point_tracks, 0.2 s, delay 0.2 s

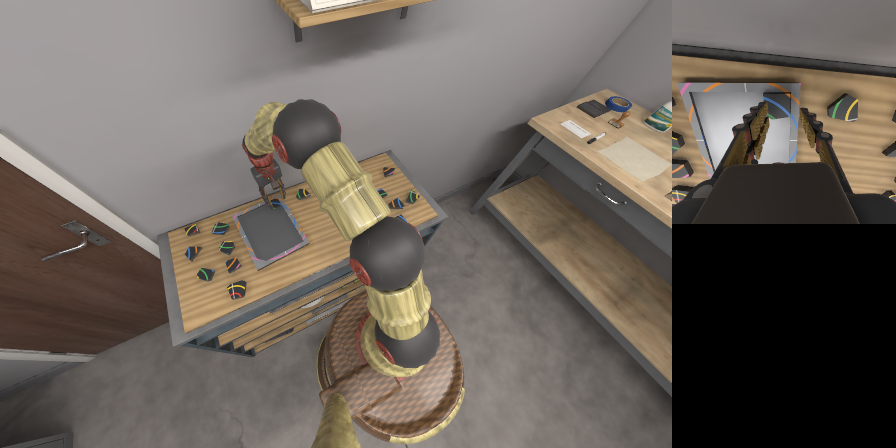R -244 -104 992, 0 51 86, 83 -48 29, 51. Base. Camera 869, 1 -51 -86
0: (267.7, 177.4, 0.889)
1: (266.7, 201.2, 0.982)
2: (282.5, 193.2, 1.002)
base: (0.000, 0.000, 0.000)

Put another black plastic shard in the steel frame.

0: (298.3, 173.1, 0.894)
1: (293.3, 195.1, 0.992)
2: (310.5, 191.4, 1.002)
